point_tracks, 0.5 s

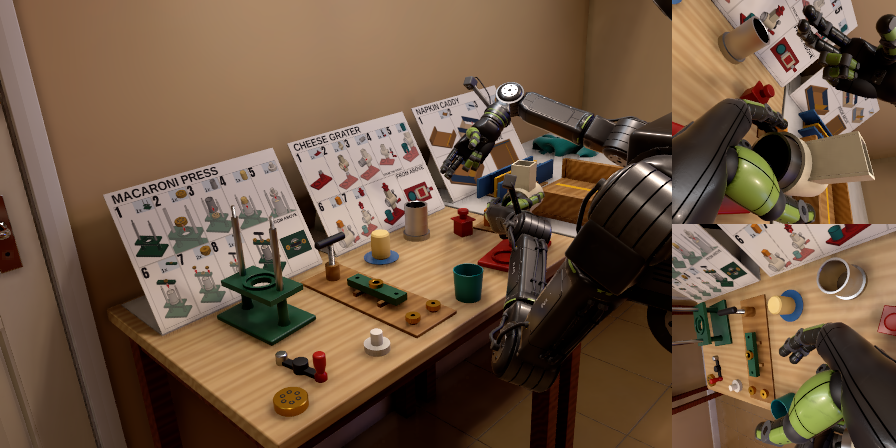R 279 -148 1368, -39 50 -77, -49 60 63, 76, tips 15 1 125, 24 93 126, 6 92 125, -10 40 66, -21 39 60. L 406 -52 1352, 61 -37 70, 70 -16 -70, 87, tips 15 4 124, 24 -97 125, 6 -98 125, -10 -40 67, -22 -39 59. Base. Camera 611, -8 -93 -36
0: (469.9, 136.9, 1.461)
1: (472.0, 143.2, 1.337)
2: (445.5, 171.5, 1.398)
3: (0.015, 0.001, 0.125)
4: (0.024, 0.093, 0.126)
5: (0.006, 0.092, 0.125)
6: (-0.010, 0.040, 0.066)
7: (-0.021, 0.039, 0.060)
10: (494.0, 219.3, 1.268)
11: (539.3, 195.2, 1.315)
12: (495.8, 204.0, 1.389)
13: (0.015, 0.004, 0.124)
14: (0.024, -0.097, 0.125)
15: (0.006, -0.098, 0.125)
16: (-0.010, -0.040, 0.067)
17: (-0.022, -0.039, 0.059)
base: (0.000, 0.000, 0.000)

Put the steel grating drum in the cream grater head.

0: (470.2, 135.8, 1.458)
1: (471.5, 142.8, 1.336)
2: (445.7, 171.0, 1.397)
3: (0.015, 0.002, 0.125)
5: (0.006, 0.091, 0.125)
10: (494.6, 219.0, 1.269)
11: (539.7, 195.0, 1.317)
12: (496.5, 203.8, 1.390)
15: (0.006, -0.097, 0.125)
17: (-0.021, -0.039, 0.059)
